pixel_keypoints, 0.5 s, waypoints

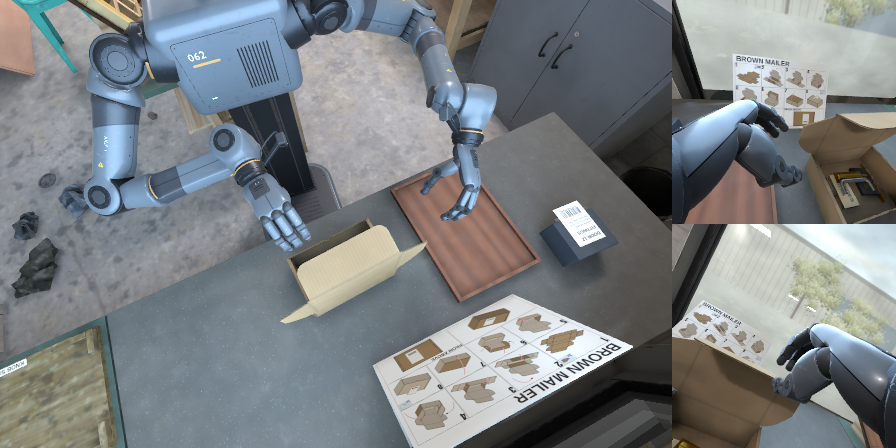R -72 17 638, 47 72 51, 28 42 -86, 20, tips 17 31 123, 25 66 124, 6 68 124, -15 69 121. L 231 -51 722, -55 63 55, -53 -77 36, 61, tips 17 -10 124, 27 -87 125, 6 -89 125, -16 -88 121. Base. Camera 1690, -7 -38 -92

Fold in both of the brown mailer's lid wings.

R391490441436531470439553466t499495501i500501501m500501501r500499500 L642417496594463487609487502t500486500i498518500m500518500r502518500 B500500500
